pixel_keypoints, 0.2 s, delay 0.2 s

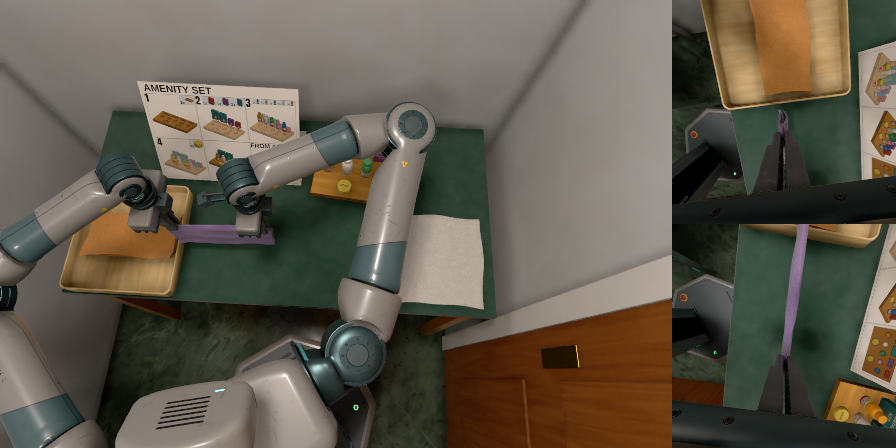R -180 9 1021, 0 34 94, 4 -94 34, 4. L -400 0 1024, 0 34 94, 4 -94 34, 4. Base. Camera 1161, 0 -34 -94

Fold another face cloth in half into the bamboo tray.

R404469505414502505415492503 L304463505326487503325497505 B500500500
